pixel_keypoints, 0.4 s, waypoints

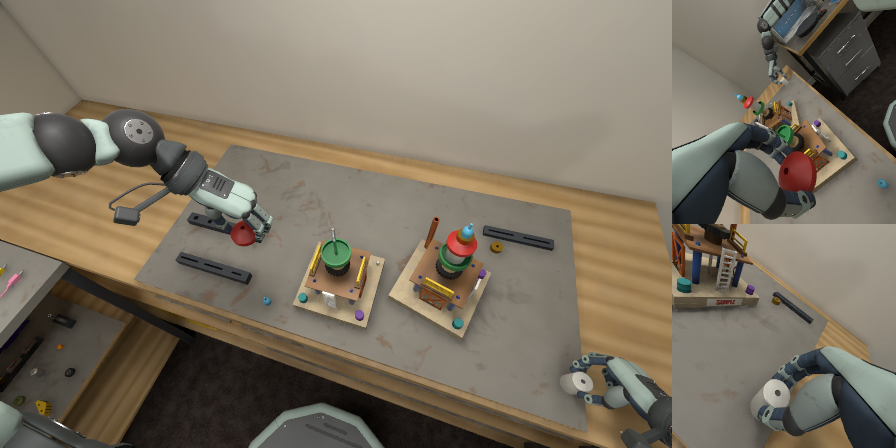R 422 269 538, -24 48 85, 24 -82 53, 26, tips 13 19 105, 20 57 105, 5 57 105, -8 34 52. L -149 11 518, 7 55 83, -98 -11 16, 42, tips 12 -9 104, 20 -63 105, 5 -64 105, -8 -36 46. Base. Camera 675, -7 -55 -83

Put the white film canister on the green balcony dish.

R823725492747747501743718487t501513497i499494499m500494498r500500497 L381437500396506498423511502t501487499i500506499m500506499r500500500
